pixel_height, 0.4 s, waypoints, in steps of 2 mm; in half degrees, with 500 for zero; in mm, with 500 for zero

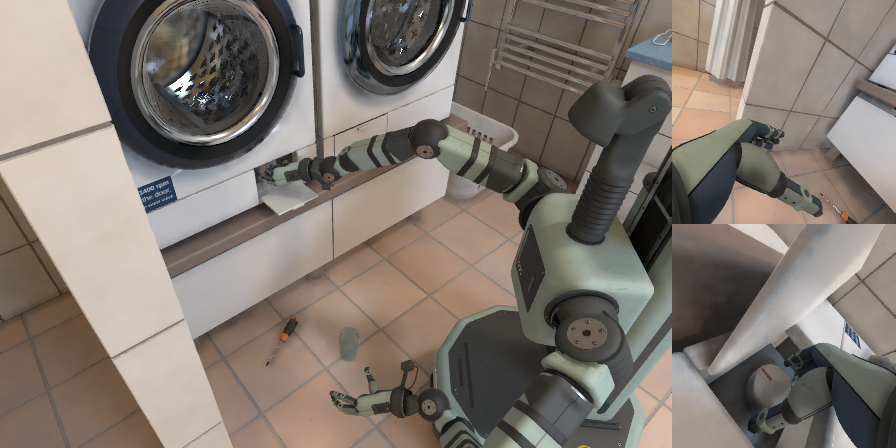R -195 776 1113, -60 14 79, -77 17 -62, 53, tips 13 -5 104, 13 83 105, 5 37 63, -8 34 55. L 26 1007 566, -51 34 79, 81 -12 57, 81, tips 13 10 103, 18 -89 104, 3 -89 105, -11 -90 102. Camera 1380, -1 67 75, 100 1 0

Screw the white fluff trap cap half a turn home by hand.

R268167301499500502499t500501500i500499501m500499501r500500500 L350382186500500500500
